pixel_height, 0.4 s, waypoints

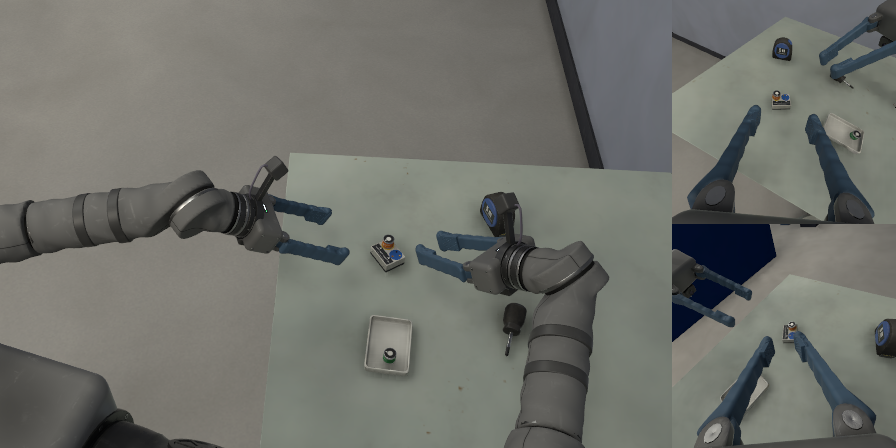R 196 921 744, -57 55 61, 75 6 66, 32. L 27 937 779, 79 55 26, 32 0 -95, 72. Camera 1047, 3 76 65, 100 -4 0

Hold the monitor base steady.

R403230085503484493500 L366242069502489495500
